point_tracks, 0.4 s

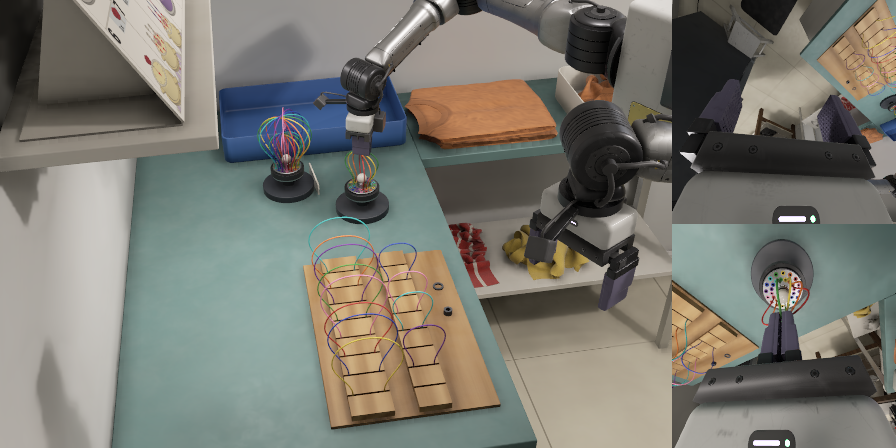R 57 -167 1866, 0 77 64, 26 -61 75, 2. L 282 55 988, 4 80 60, -59 -47 65, 94. Base. Camera 1976, -3 -80 -60
0: (362.0, 100.2, 1.790)
1: (359.9, 149.8, 1.858)
2: (362.1, 144.5, 1.874)
10: (591.2, 185.8, 0.916)
11: (539.4, 246.8, 1.025)
12: (615.7, 296.0, 0.951)
base: (0.000, 0.000, 0.000)

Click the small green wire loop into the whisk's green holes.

0: (362.0, 99.7, 1.789)
1: (359.2, 151.0, 1.853)
2: (362.8, 142.6, 1.878)
